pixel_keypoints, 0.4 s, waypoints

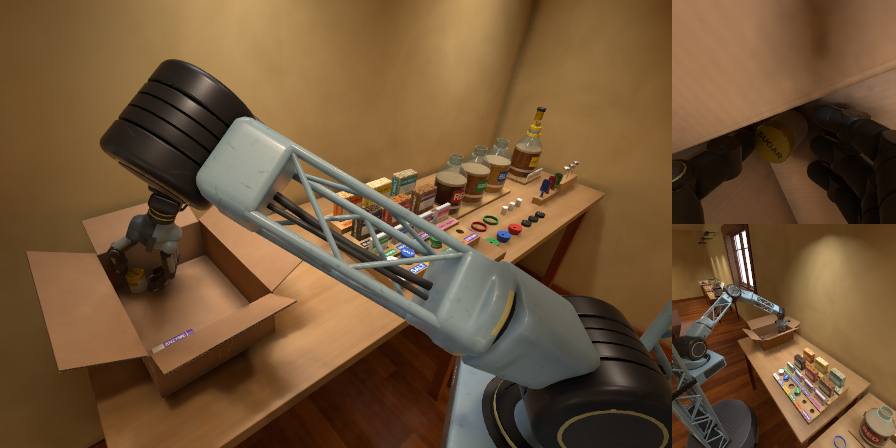R -489 122 890, -48 78 39, 85 32 42, 51, tips 0 -39 176, 30 36 178, 0 35 178, -30 35 178. Base. Camera 667, 5 -84 -54

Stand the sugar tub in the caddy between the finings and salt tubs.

R332515507304565509331574505t500503500i500500500m500500500r500500500 B500500500
